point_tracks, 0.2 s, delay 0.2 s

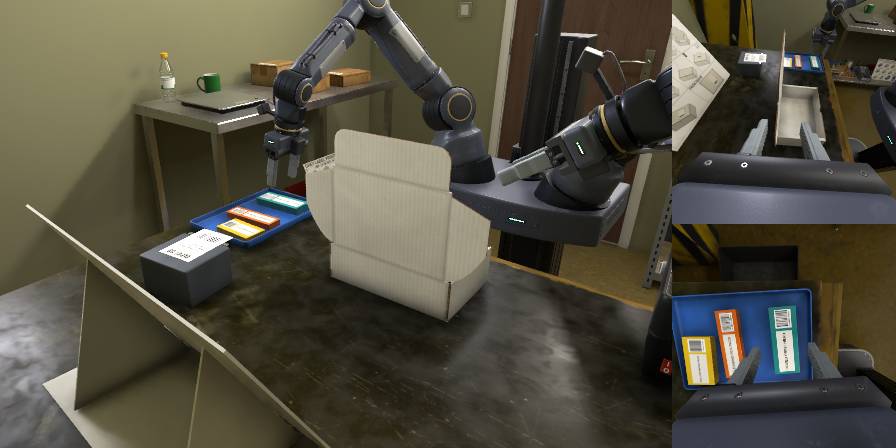R -132 -116 1277, -16 84 52, 57 -35 74, 67. L 248 -74 718, -65 31 70, 61 -34 72, 46. Base. Camera 515, -1 -91 -42
0: (286.8, 130.1, 1.214)
1: (269.3, 180.8, 1.244)
2: (292.4, 170.8, 1.309)
10: (602.5, 131.9, 0.634)
11: (523.3, 163.3, 0.741)
12: (506.0, 176.0, 0.694)
base: (0.000, 0.000, 0.000)

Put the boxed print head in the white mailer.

0: (287.4, 135.2, 1.220)
1: (269.9, 185.5, 1.250)
2: (292.8, 175.3, 1.315)
10: (602.4, 132.1, 0.635)
11: (523.5, 164.1, 0.742)
12: (506.3, 176.7, 0.694)
